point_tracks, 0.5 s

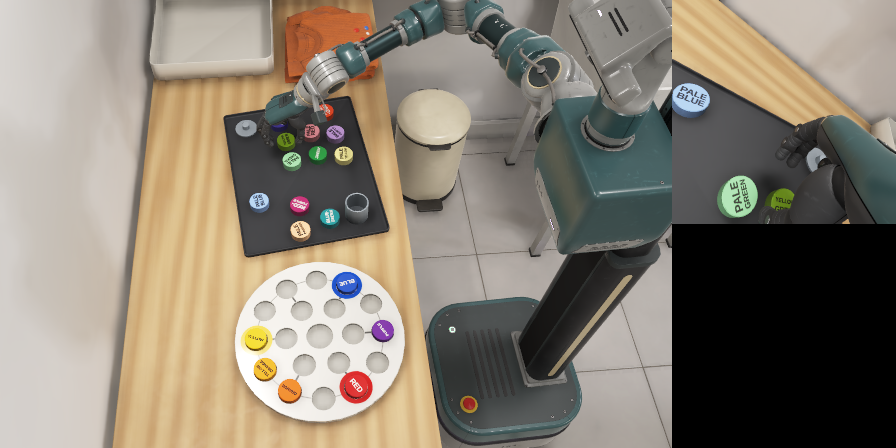R -121 -197 1499, 0 53 85, -100 1 -1, 49, tips 15 15 124, 24 79 125, 6 79 125, -10 40 66, -22 39 60. Base. Camera 1232, -1 -54 -84
0: (279.3, 102.9, 1.397)
1: (298.0, 138.2, 1.499)
2: (268.5, 138.6, 1.499)
3: (0.015, 0.015, 0.124)
4: (0.024, 0.079, 0.125)
5: (0.006, 0.079, 0.125)
6: (-0.010, 0.040, 0.066)
7: (-0.022, 0.039, 0.060)
base: (0.000, 0.000, 0.000)

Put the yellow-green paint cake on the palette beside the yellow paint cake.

0: (279.7, 93.6, 1.439)
1: (297.9, 129.1, 1.539)
2: (269.1, 128.3, 1.541)
3: (0.015, 0.014, 0.124)
4: (0.023, 0.079, 0.125)
5: (0.006, 0.078, 0.125)
7: (-0.021, 0.039, 0.059)
